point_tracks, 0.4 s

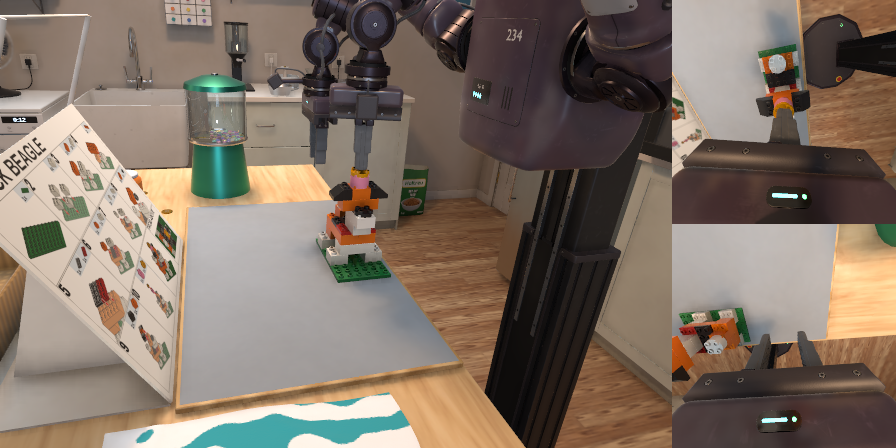R -38 -142 938, -5 91 41, -27 -41 87, 38. L 42 -103 755, -4 91 41, 100 4 3, 0. Base. Camera 410, 5 -91 -41
0: (318.5, 93.7, 0.889)
1: (320.1, 157.7, 0.912)
2: (313.3, 149.9, 0.963)
10: (365.4, 85.4, 0.706)
11: (366.2, 160.7, 0.755)
12: (354.1, 160.2, 0.754)
base: (0.000, 0.000, 0.000)

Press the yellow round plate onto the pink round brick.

0: (318.7, 93.6, 0.888)
1: (320.2, 157.6, 0.912)
2: (313.5, 149.9, 0.963)
10: (365.4, 90.3, 0.708)
11: (366.1, 165.0, 0.758)
12: (354.1, 164.5, 0.757)
